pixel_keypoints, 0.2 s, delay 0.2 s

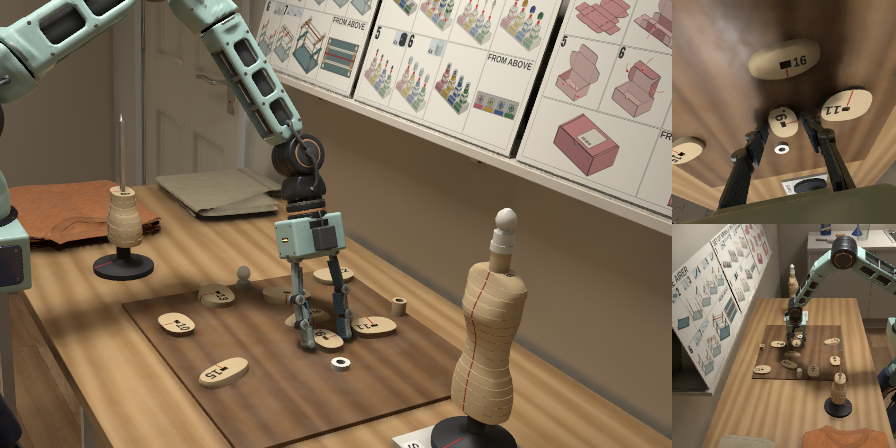R -17 169 1324, 15 99 3, 81 -14 56, 58. Base. Camera 634, 7 -94 -33

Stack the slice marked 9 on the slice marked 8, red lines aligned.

R477544500473661504503649496 B500500500
